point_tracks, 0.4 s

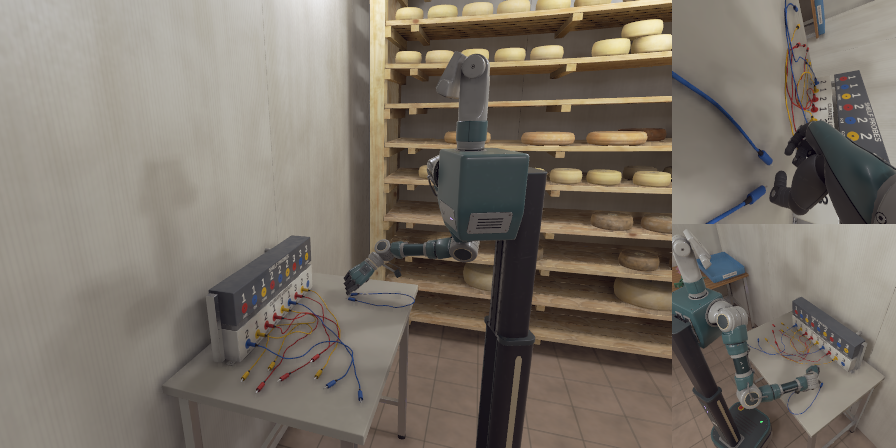R 59 278 1605, -48 70 53, -55 23 -80, 14, tips 17 27 107, 17 67 108, 7 44 74, -10 40 66, -21 39 59. Base. Camera 733, -2 -96 -27
0: (364.7, 272.4, 1.542)
1: (351.6, 289.6, 1.619)
2: (347.3, 292.6, 1.592)
3: (0.017, 0.027, 0.107)
4: (0.017, 0.067, 0.108)
5: (0.007, 0.044, 0.074)
6: (-0.010, 0.040, 0.066)
7: (-0.021, 0.039, 0.059)
base: (0.000, 0.000, 0.000)

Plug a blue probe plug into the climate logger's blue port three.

0: (367.1, 275.7, 1.541)
1: (352.0, 291.6, 1.618)
2: (348.1, 294.8, 1.590)
3: (0.018, 0.026, 0.107)
